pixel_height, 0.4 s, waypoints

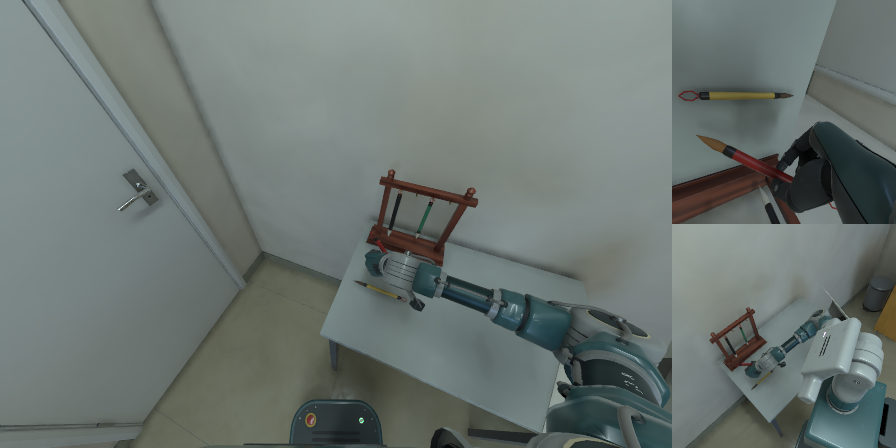R 164 621 393, 45 47 76, -75 66 4, 2, tips 15 34 124, 16 58 126, 7 44 68, -10 41 60, -22 40 54. Base. Camera 745, 0 76 66, 100 0 0

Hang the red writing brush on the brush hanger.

R396242166538515533498t500504499i500496499m500500499r500500500l500500500 B500500500
